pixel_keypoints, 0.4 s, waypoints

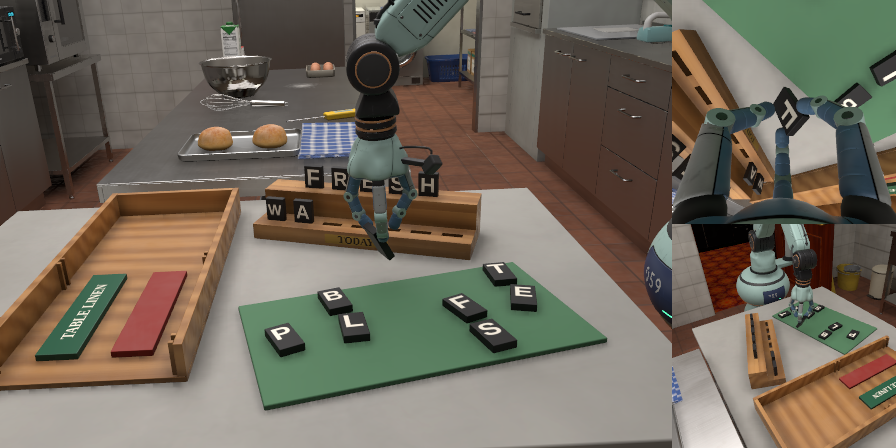R 71 2 1004, 8 89 45, -89 26 -36, 33, tips 0 -21 145, 24 11 146, -24 11 146. Base. Camera 481, -4 -93 -37

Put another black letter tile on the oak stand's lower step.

R527375538544478526521477554t500500500i493499498m507499498 B500500500
